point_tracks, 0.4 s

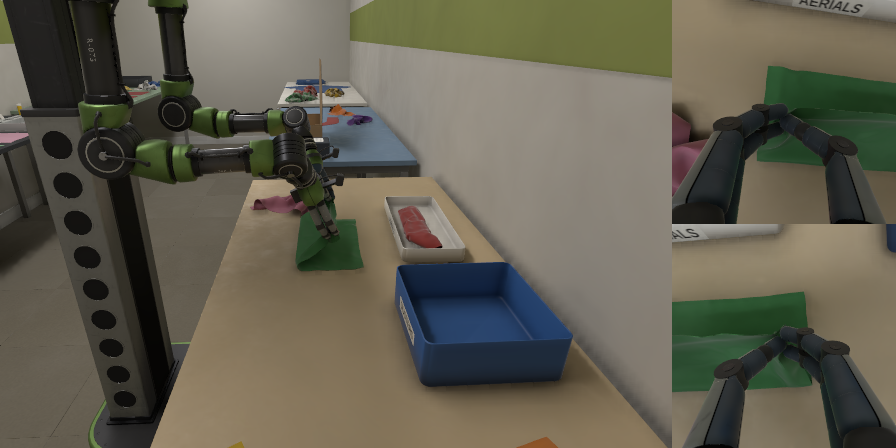R -14 17 1041, 39 83 39, 5 40 -91, 0, tips 0 -7 145, 12 4 147, -12 6 146. L -23 -78 1258, 39 83 39, 5 40 -91, 0, tips 0 4 141, 12 -5 144, -12 -6 144. Base. Camera 524, 0 -91 -40
0: (309.1, 187.4, 0.995)
1: (329.3, 228.2, 1.051)
2: (329.6, 231.6, 1.032)
3: (0.000, -0.007, 0.145)
4: (0.012, 0.004, 0.147)
5: (-0.012, 0.006, 0.146)
10: (310.5, 160.2, 1.212)
11: (327.5, 197.6, 1.249)
12: (327.2, 195.3, 1.267)
13: (0.000, 0.004, 0.141)
14: (0.012, -0.005, 0.144)
15: (-0.012, -0.006, 0.144)
base: (0.000, 0.000, 0.000)

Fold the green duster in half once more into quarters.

0: (327.9, 201.1, 1.008)
1: (349.9, 239.3, 1.063)
2: (350.6, 242.9, 1.045)
3: (0.000, 0.021, 0.128)
4: (0.012, -0.017, 0.134)
5: (-0.012, -0.016, 0.135)
10: (325.6, 172.3, 1.225)
11: (344.6, 207.6, 1.262)
12: (344.1, 205.2, 1.280)
13: (0.000, -0.012, 0.132)
14: (0.012, 0.010, 0.136)
15: (-0.012, 0.010, 0.136)
